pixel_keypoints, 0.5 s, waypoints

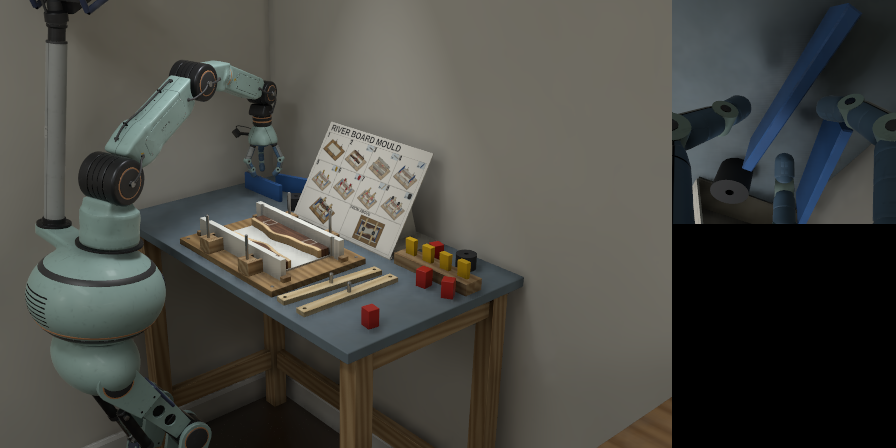R -228 -168 2693, 0 93 37, 75 -24 62, 58, tips 0 -37 147, 32 19 146, -32 19 147. Base. Camera 931, 0 -93 -37

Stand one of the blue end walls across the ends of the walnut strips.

R426364502418423503435415501t500500500i500500500m500500500 B500500500
